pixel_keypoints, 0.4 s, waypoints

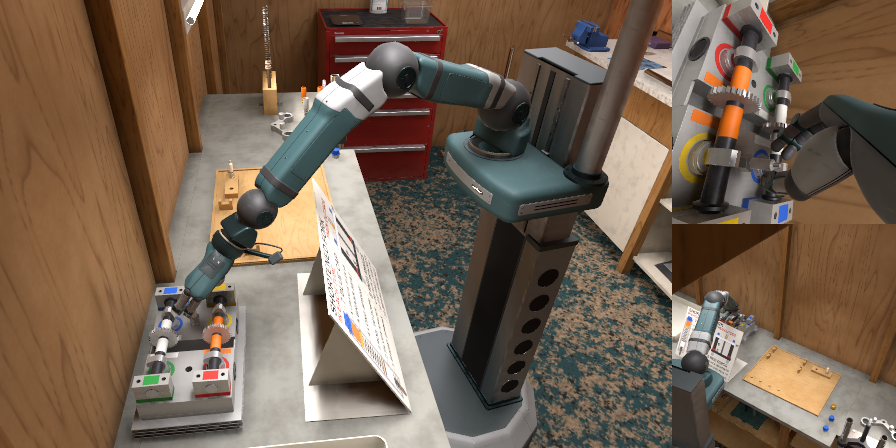R -283 157 987, -47 57 68, -45 51 -73, 24, tips 15 27 125, 23 66 126, 6 67 125. Base. Camera 846, 2 -81 -58

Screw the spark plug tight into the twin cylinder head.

R378596526365630520355646528t500505500i500494500m500495500 B500500500
